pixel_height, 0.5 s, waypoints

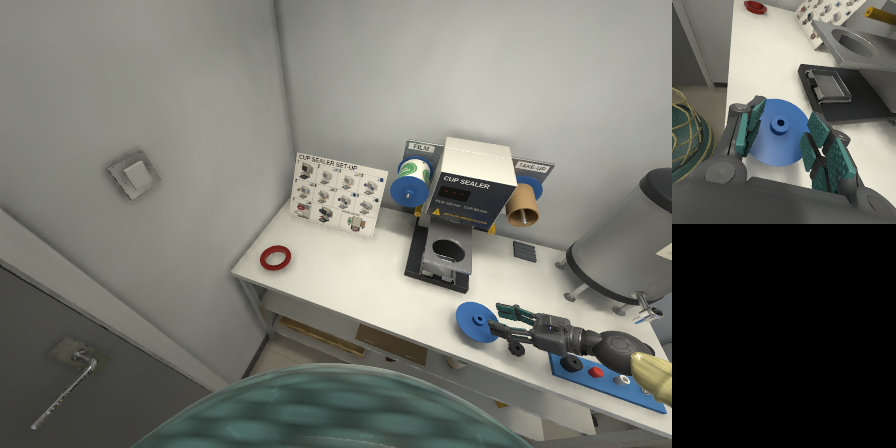R 475 709 303, -60 57 56, 68 -1 74, 56. Base. Camera 842, 0 72 70, 100 0 0

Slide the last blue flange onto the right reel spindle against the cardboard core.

R481315100500499500500 B500500500
